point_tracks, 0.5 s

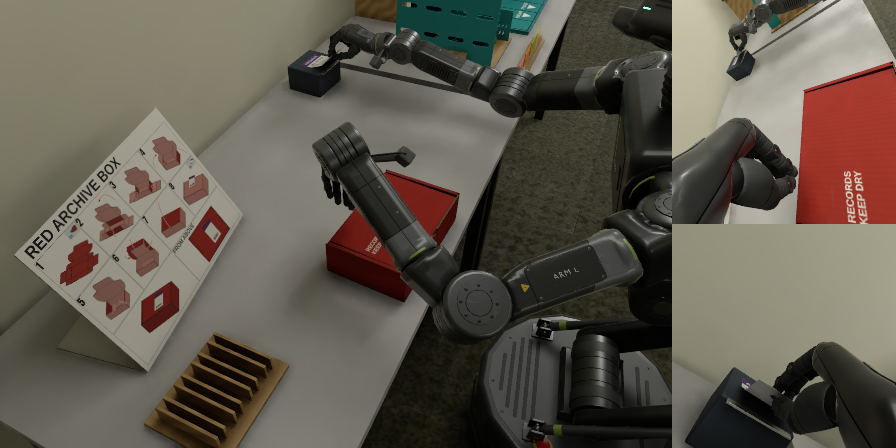R -5 -480 1587, -58 27 77, -63 -75 -21, 0, tips 15 41 123, 24 52 125, 6 52 125, -10 43 56, -22 41 51. L 32 -44 1075, 3 72 69, -2 69 -72, 0, tips 14 -40 124, 21 -49 125, 4 -50 125, -13 -51 122, -27 -53 109. Base. Camera 1647, -3 -72 -69
0: (359.2, 30.7, 1.495)
1: (335.4, 56.2, 1.589)
2: (330.9, 50.4, 1.585)
3: (0.015, 0.041, 0.123)
4: (0.024, 0.052, 0.125)
5: (0.006, 0.052, 0.125)
6: (-0.010, 0.043, 0.056)
7: (-0.022, 0.041, 0.051)
10: (350.5, 149.2, 0.992)
11: (351.5, 203.7, 1.067)
12: (351.4, 196.8, 1.082)
13: (0.014, -0.040, 0.124)
14: (0.021, -0.049, 0.125)
15: (0.004, -0.050, 0.125)
16: (-0.013, -0.051, 0.122)
17: (-0.027, -0.053, 0.109)
base: (0.000, 0.000, 0.000)

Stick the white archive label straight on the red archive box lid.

0: (360.5, 11.2, 1.454)
1: (333.7, 35.7, 1.547)
2: (329.5, 29.4, 1.541)
3: (0.017, 0.053, 0.119)
4: (0.022, 0.044, 0.122)
5: (0.005, 0.045, 0.121)
7: (-0.021, 0.041, 0.051)
10: (350.6, 149.3, 0.992)
11: (351.5, 203.8, 1.067)
12: (351.5, 196.7, 1.082)
13: (0.014, -0.044, 0.122)
14: (0.021, -0.050, 0.125)
15: (0.004, -0.049, 0.125)
